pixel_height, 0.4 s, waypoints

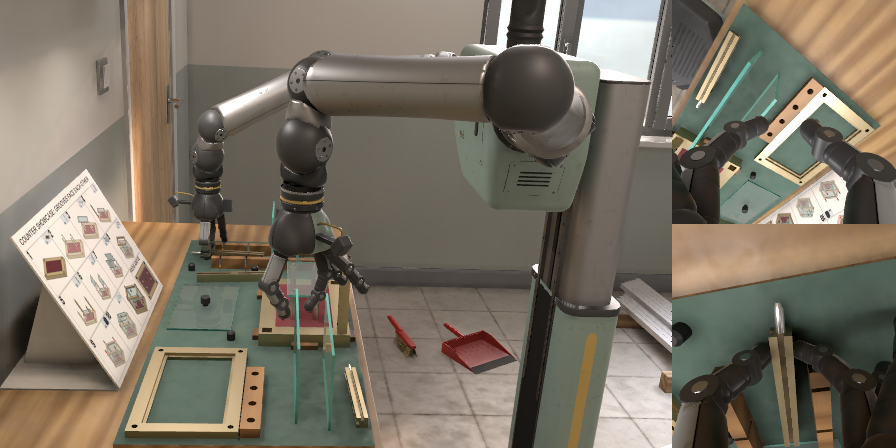R -276 625 1624, 0 100 0, 4 0 100, 13, tips 0 -18 145, 23 90 139, 0 13 147, -23 87 141. L -33 437 937, 0 100 1, -79 0 -62, 26, tips 0 23 145, 23 -102 129, 0 -21 146, -23 -99 132. Base. Camera 656, 2 32 95, 100 -5 0

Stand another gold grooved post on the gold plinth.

R212231078500500500487t500507498i500493503m500491496r500504498 L297303218500501500500t500501500i500500500m500499500r500496496 B500499500
